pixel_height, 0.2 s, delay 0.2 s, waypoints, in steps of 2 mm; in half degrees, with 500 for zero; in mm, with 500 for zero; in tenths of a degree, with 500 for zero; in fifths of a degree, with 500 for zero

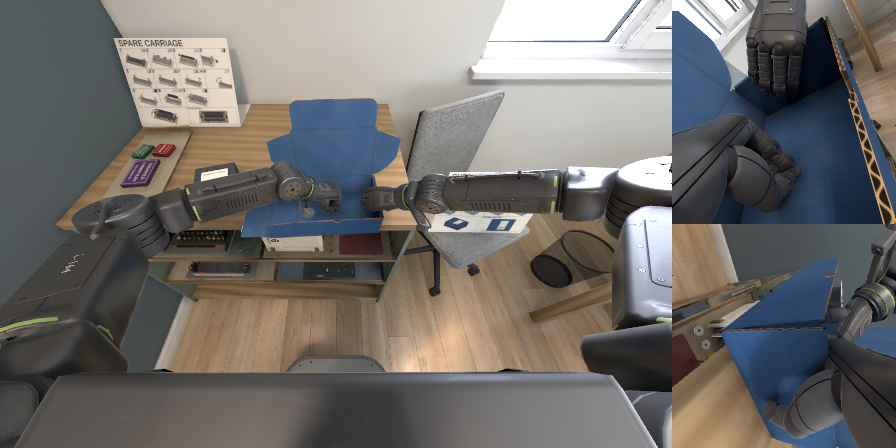R 115 510 432, -2 79 61, -100 1 -4, 11, tips 16 30 103, 16 53 104, 4 54 105, -11 54 101, -24 56 92. L -10 525 427, 9 99 5, -85 10 -51, 0, tips 12 -38 99, 20 -42 105, 4 -39 104, -11 -43 102, -23 -44 92. Base. Head 0 54. Camera 1339, 0 81 58, 100 0 0

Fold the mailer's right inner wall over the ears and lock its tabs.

R375197431514497492489t499510495i500500500m500500500r500500500l500499500 L331207410500500501500t495502500i501500500m500498501r500500500l500500500 B500500500 E500499
